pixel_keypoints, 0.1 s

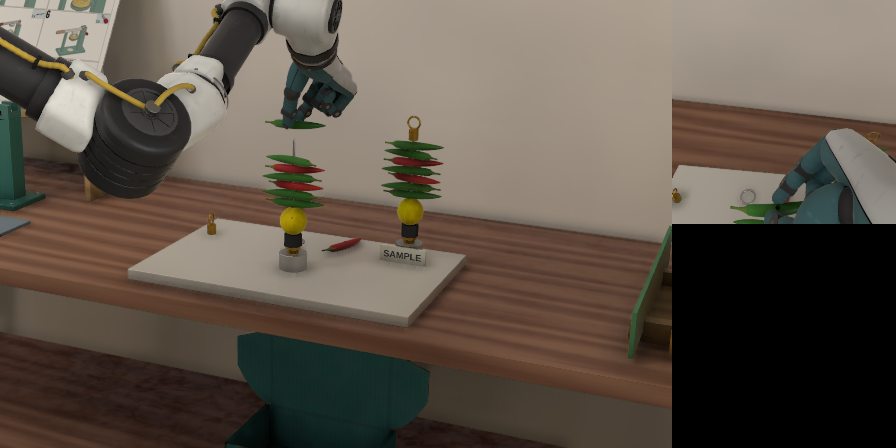R -55 -145 1536, -39 74 54, 62 -23 75, 1, tips 16 34 124, 16 55 125, 7 45 62, -11 42 56, -22 42 51. Base. Camera 1380, 2 -95 -30

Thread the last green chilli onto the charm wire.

R493235500456345502463341499t501511496i502489496m500500500r500500500l501500500 B500500500
